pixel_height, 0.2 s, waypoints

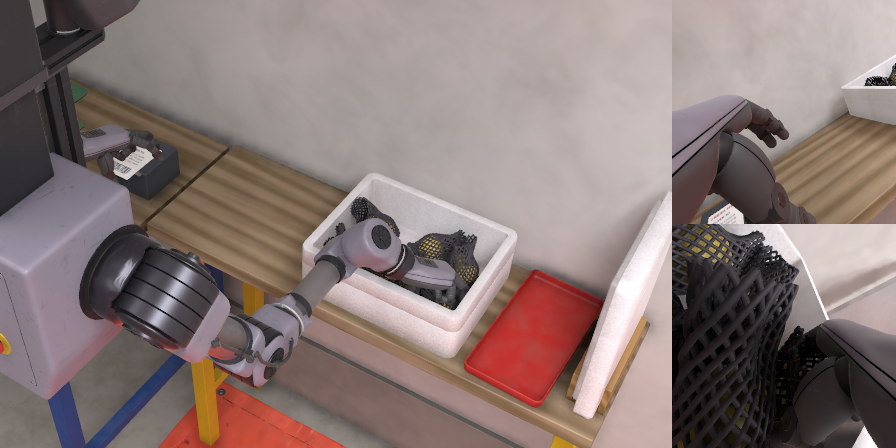R 237 1322 1173, 25 94 -25, 93 -16 33, 56, tips 14 10 124, 24 81 125, 5 79 125, -12 43 56, -28 40 51. L -339 1183 1384, 46 88 12, -64 42 -64, 82, tips 15 2 124, 25 -95 126, 5 -95 125, -11 -40 66, -27 -38 59. Base. Camera 1376, 2 69 73, 100 -3 0

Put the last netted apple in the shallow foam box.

R438308054500500500504t501497500i501506500m500509500r500499505l501497506 L138171193500500500499t500500500i500500500r500500500l500500500 B500500500
